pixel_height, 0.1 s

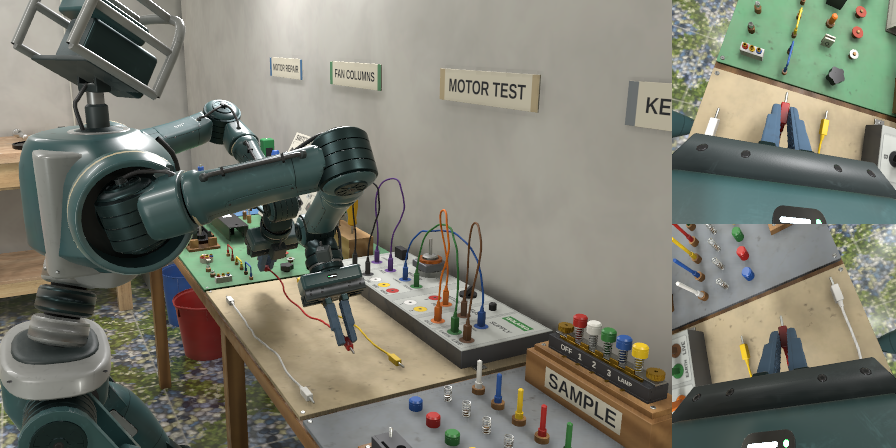R 12 507 1108, 26 79 -55, -95 9 -31, 11. L -168 507 1510, -24 80 55, 89 -5 46, 11. Base. Camera 572, 0 26 96, 100 1 0

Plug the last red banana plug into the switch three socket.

R352322088523516494489 L271254088484493485489 B500500500
